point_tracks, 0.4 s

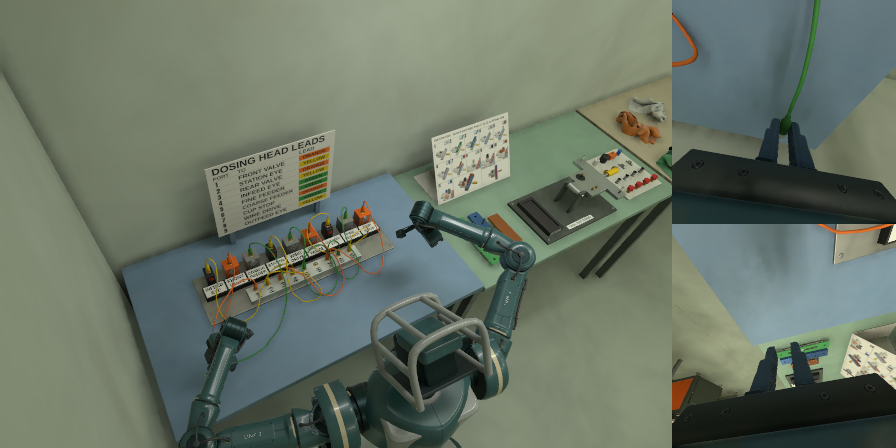R 323 57 1586, 31 43 85, -46 -71 53, 20. L -368 437 1394, -43 71 56, 49 70 -52, 13. Base. Camera 1451, 7 -63 -77
0: (424.9, 224.6, 1.484)
1: (433.4, 244.0, 1.575)
2: (426.7, 235.5, 1.596)
10: (223.5, 346.9, 1.326)
11: (213.8, 374.1, 1.385)
12: (209.8, 364.5, 1.402)
base: (0.000, 0.000, 0.000)

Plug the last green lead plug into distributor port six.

0: (424.9, 224.7, 1.484)
1: (433.3, 244.1, 1.575)
2: (426.7, 235.5, 1.597)
10: (223.9, 346.4, 1.326)
11: (214.0, 373.3, 1.386)
12: (210.4, 364.3, 1.402)
